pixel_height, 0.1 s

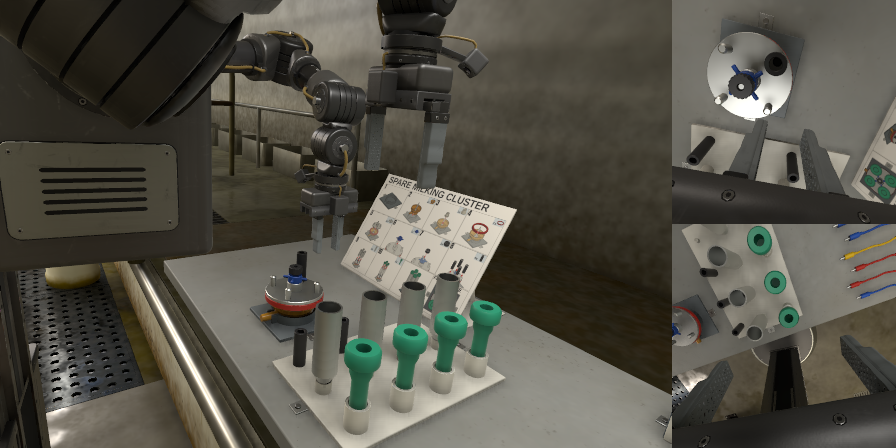R 83 80 531, 0 100 0, 44 0 -90, 110. L 2 297 839, 0 100 1, 83 0 56, 35. Base. Camera 460, 2 29 96, 100 -7 0

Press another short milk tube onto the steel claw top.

R396168380 L345261140500500500500 B500500500
